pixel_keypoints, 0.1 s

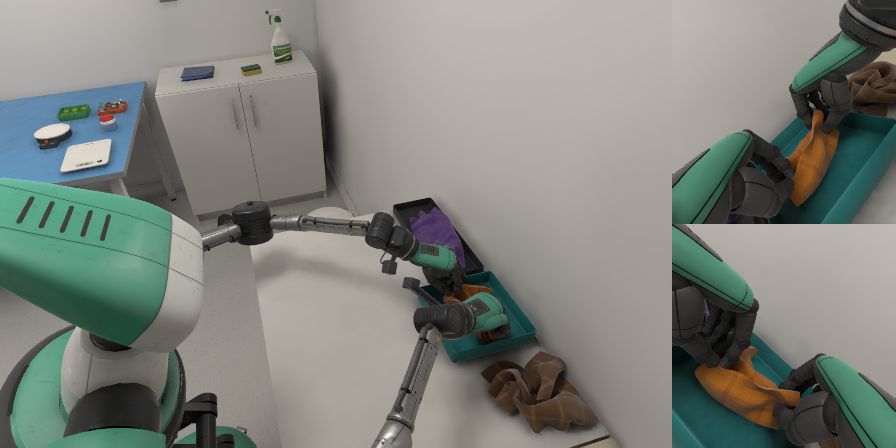R 308 214 912, 29 60 74, 80 -58 15, 0, tips 17 45 121, 22 60 126, 4 61 125, -13 53 122, -27 56 109. L 259 156 985, 35 80 49, -92 21 32, 0, tips 17 -47 122, 23 -58 126, 5 -56 125, -13 -51 121, -27 -54 109. Base. Camera 802, -5 -78 -63

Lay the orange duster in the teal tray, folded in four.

R640608500640651500645644499t498498500i499496498m500498499r500507500l500506500 L598539500606599500615597500t499502500i498503498m499499499r500493500l499494500 B500500500
